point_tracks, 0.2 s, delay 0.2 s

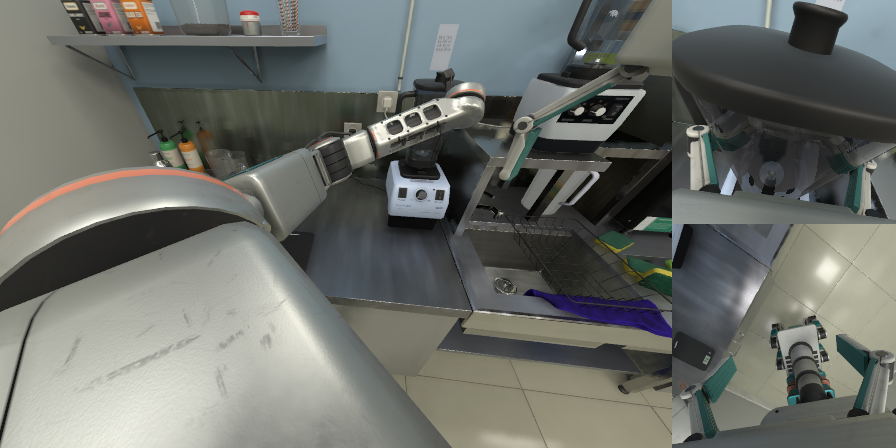R 262 -18 233, 0 76 65, 62 51 -60, 144. L 320 -359 760, 10 -34 93, 99 7 -8, 130. Camera 1420, 0 -76 -65
0: (713.9, 64.9, 0.155)
1: (502.7, 175.2, 0.282)
2: (715.1, 252.0, 0.184)
10: (441.3, 113.2, 0.648)
11: (452.3, 118.1, 0.754)
12: (406.7, 116.5, 0.767)

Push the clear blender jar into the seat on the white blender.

0: (715.5, 64.5, 0.154)
1: (502.9, 175.3, 0.281)
2: (716.3, 252.5, 0.183)
10: (440.4, 117.2, 0.654)
11: (449.9, 121.5, 0.760)
12: (407.7, 119.9, 0.772)
